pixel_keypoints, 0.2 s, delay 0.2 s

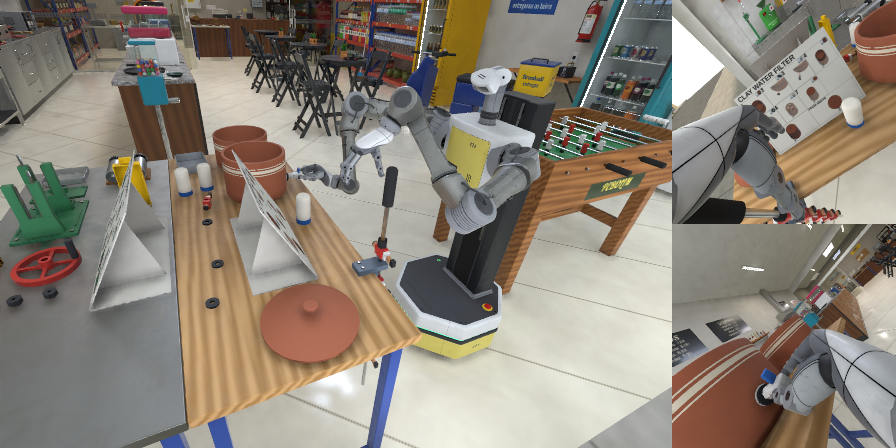R -160 -218 1484, -92 19 -35, -37 -71 59, 8, tips 16 34 134, 17 68 135, 7 49 68, -11 46 60. L 80 -148 1016, -4 84 54, 92 -18 34, 104, tips 9 10 133, 25 -112 135, 6 -113 135, -11 -113 131. Base. Camera 1481, 4 -84 -54

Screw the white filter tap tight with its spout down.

R488419499463427502462423497t501534485i507465483m500500500r500499500 L529367500 B500500500
